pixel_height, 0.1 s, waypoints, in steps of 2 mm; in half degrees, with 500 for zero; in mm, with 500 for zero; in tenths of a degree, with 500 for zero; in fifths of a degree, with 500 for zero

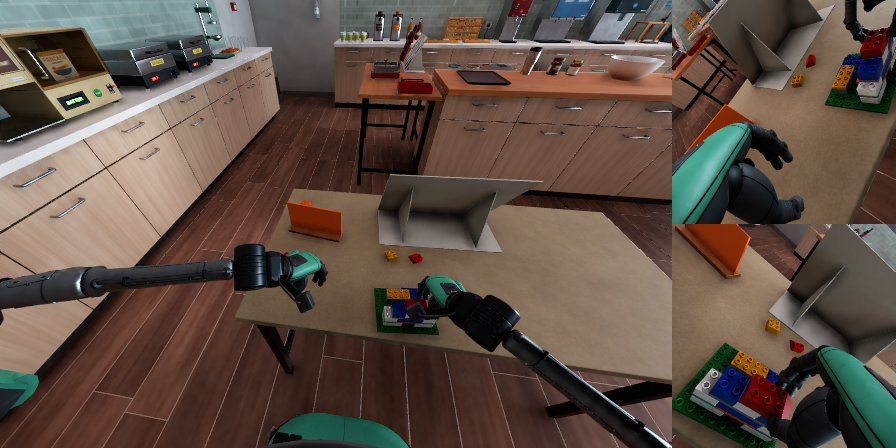R 214 537 264, -3 100 7, 6 -7 100, 25, tips 15 26 124, 23 66 125, 6 66 125, -10 43 56, -22 42 51. L -67 504 293, -1 100 1, -61 0 -79, 39, tips 15 -20 124, 24 -74 125, 6 -74 125, -10 -40 66, -21 -39 60. Base. Head 7 40. Camera 1351, -1 70 72, 100 1 0

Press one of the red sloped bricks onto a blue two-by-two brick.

R423307402498500500485t505536484i498481493m499483493r500499500l501499501 L309287423500499500499t500500500i500498500m500499500r500500499l500500500 B500500500 E496497
